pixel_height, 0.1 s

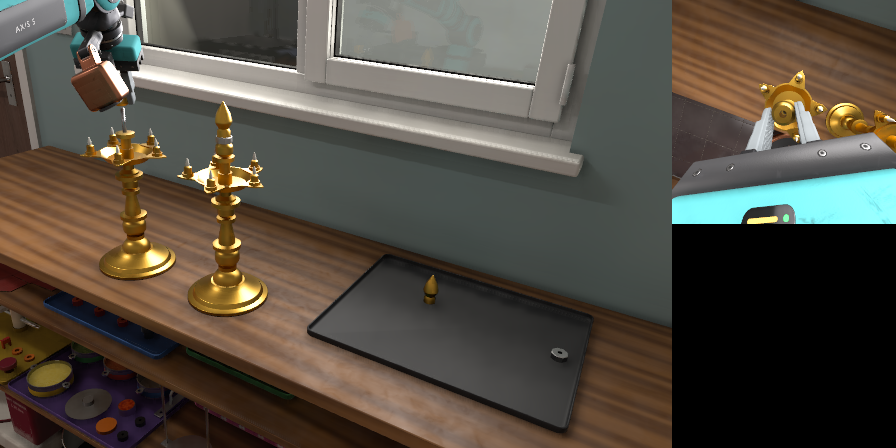R -401 256 1077, -1 91 41, 100 -1 4, 30. Base. Camera 622, 2 42 91, 100 -6 0

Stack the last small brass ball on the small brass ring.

R119096364500500500470 B500500500
